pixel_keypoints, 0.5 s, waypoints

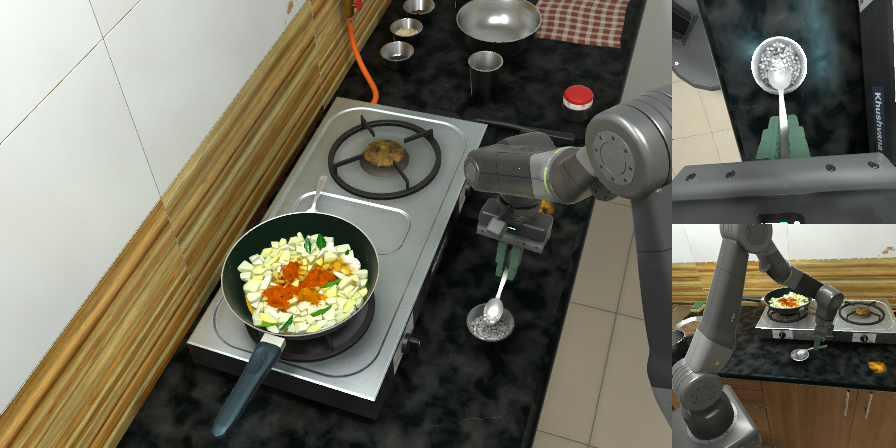R 292 79 1355, -1 80 60, -88 -29 37, 9. Camera 1172, -9 -67 -74

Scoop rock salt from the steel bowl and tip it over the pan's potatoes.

R686475549675575520664570517
